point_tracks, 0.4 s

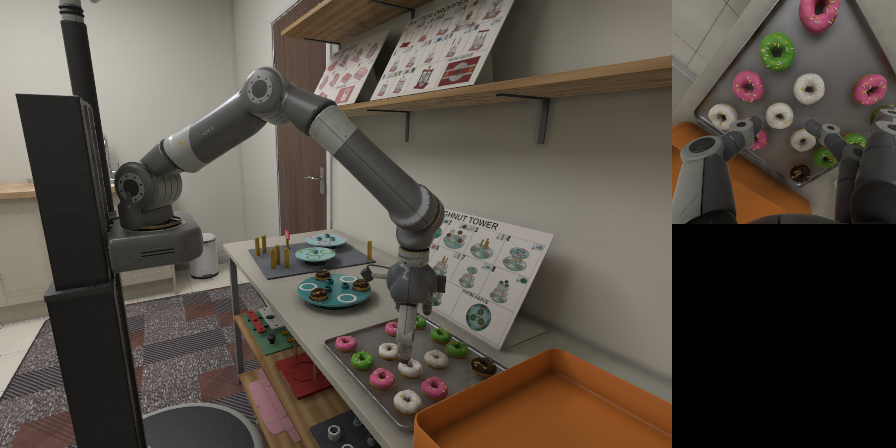R 150 244 732, -1 97 24, 31 -23 92, 57, tips 0 -41 176, 30 122 160, 0 39 178, -30 125 157. Base. Camera 1246, 0 -97 -24
0: (410.3, 286.4, 0.703)
1: (404.3, 350.0, 0.697)
2: (408.8, 330.2, 0.768)
3: (0.000, -0.041, 0.176)
4: (0.030, 0.122, 0.160)
5: (0.000, 0.039, 0.178)
6: (-0.030, 0.125, 0.157)
base: (0.000, 0.000, 0.000)

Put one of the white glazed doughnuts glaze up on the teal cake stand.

0: (413.4, 292.2, 0.697)
1: (408.1, 356.6, 0.691)
2: (412.5, 335.9, 0.762)
4: (0.030, 0.125, 0.156)
6: (-0.030, 0.126, 0.156)
